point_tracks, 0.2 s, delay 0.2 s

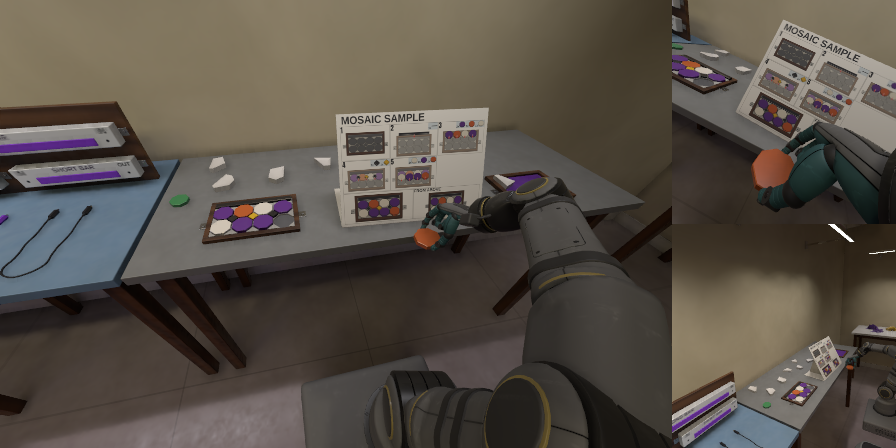R 207 26 541, -38 69 61, -10 -69 72, 33, tips 12 8 105, 12 70 105, 6 38 52. Base. Head -12 44. Camera 1345, 0 -72 -69
0: (466.7, 193.4, 0.467)
1: (433.1, 243.9, 0.522)
2: (424.1, 226.4, 0.560)
3: (0.012, 0.008, 0.105)
4: (0.012, 0.070, 0.105)
5: (0.006, 0.038, 0.052)
base: (0.000, 0.000, 0.000)
head: (-0.210, 0.766)

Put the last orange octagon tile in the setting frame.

0: (466.7, 193.0, 0.468)
1: (431.7, 240.8, 0.528)
2: (425.3, 228.5, 0.555)
3: (0.013, 0.022, 0.103)
4: (0.013, 0.056, 0.104)
5: (0.006, 0.038, 0.053)
base: (-0.015, 0.051, 0.001)
